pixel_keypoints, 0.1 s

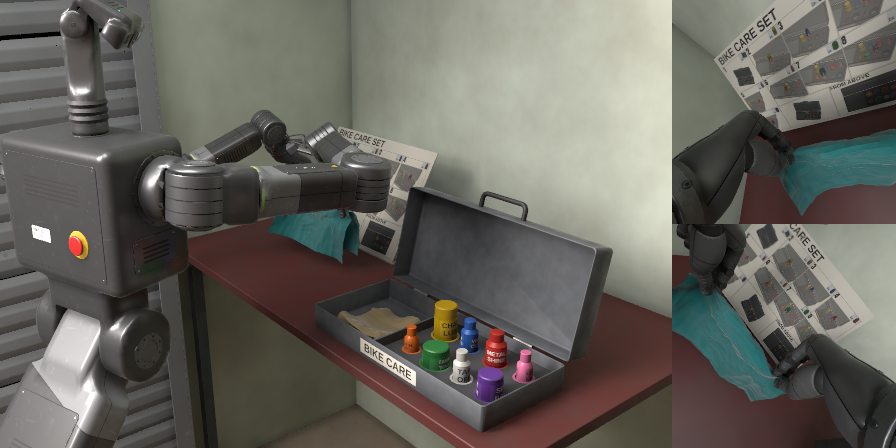R 21 -31 1789, 2 94 34, 53 -30 79, 0, tips 15 38 125, 25 49 125, 7 50 126, -10 43 56, -22 42 51. L -93 -80 1934, 2 94 34, -53 30 -79, 0, tips 15 -37 125, 24 -48 125, 7 -49 126, -10 -43 56, -22 -42 51. Base. Camera 736, -2 -94 -34

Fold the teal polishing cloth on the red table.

R519412490517485490522482490t505538480i493481491m497482489r500500500l501500500 L472389491472457491476454491t505462480i494518491m497517489r499501500l501501501 B500500500
